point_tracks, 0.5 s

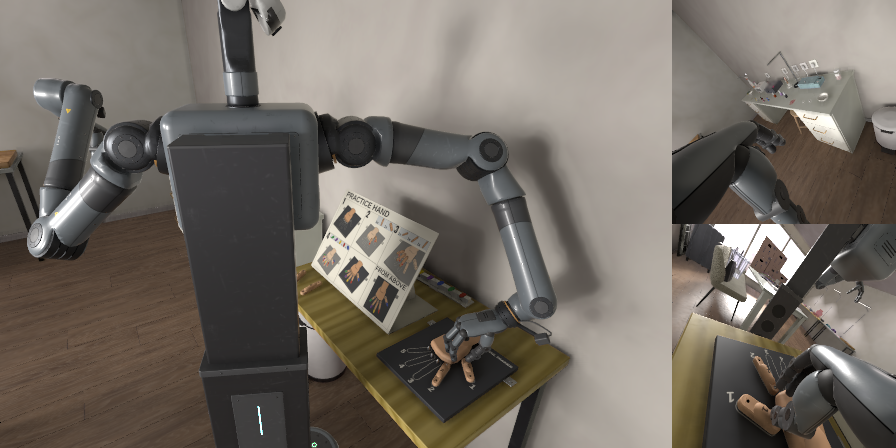R 312 324 896, -23 88 42, -97 -25 -2, 23, tips 16 28 123, 25 67 125, 6 67 124, -13 40 67. L -664 -178 1049, 0 91 41, 10 41 -91, 96, tips 17 13 122, 29 -106 123, 6 -107 125, -18 -107 121. Base. Camera 716, 0 -91 -42
0: (480.8, 317.0, 0.846)
1: (469.7, 356.6, 0.897)
2: (453.1, 352.5, 0.896)
3: (0.016, 0.028, 0.123)
4: (0.025, 0.067, 0.125)
5: (0.006, 0.067, 0.124)
6: (-0.013, 0.040, 0.067)
10: (93.5, 118.6, 1.000)
11: (94.9, 166.9, 0.997)
12: (113.9, 156.4, 1.102)
13: (0.017, 0.013, 0.122)
14: (0.029, -0.106, 0.123)
15: (0.006, -0.107, 0.125)
16: (-0.018, -0.107, 0.121)
base: (0.000, 0.000, 0.000)

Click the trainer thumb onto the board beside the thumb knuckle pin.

0: (479.7, 322.4, 0.852)
1: (470.1, 361.8, 0.903)
2: (450.3, 356.8, 0.902)
3: (0.018, 0.019, 0.125)
4: (0.025, 0.067, 0.124)
10: (93.9, 118.4, 0.999)
11: (95.2, 166.7, 0.996)
12: (114.3, 156.3, 1.101)
